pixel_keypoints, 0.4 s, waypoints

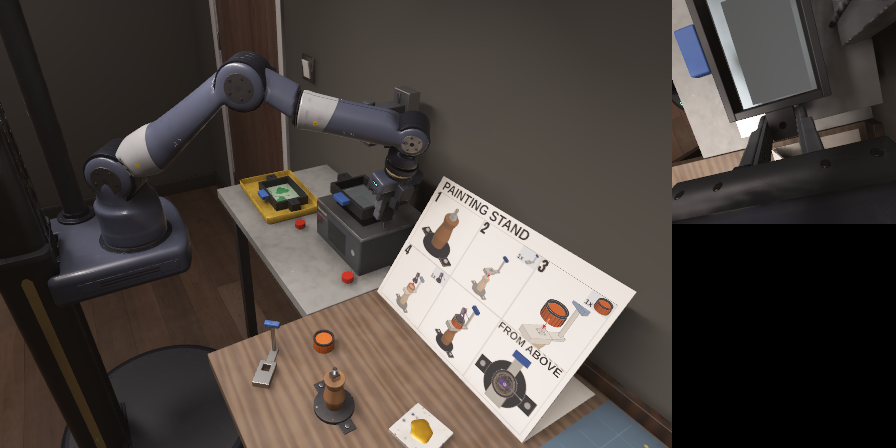R 114 -28 1051, -16 67 72, 87 -26 43, 28. Base. Camera 699, 2 -84 -54

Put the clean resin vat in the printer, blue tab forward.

R562423500542484502556479498 B500500500
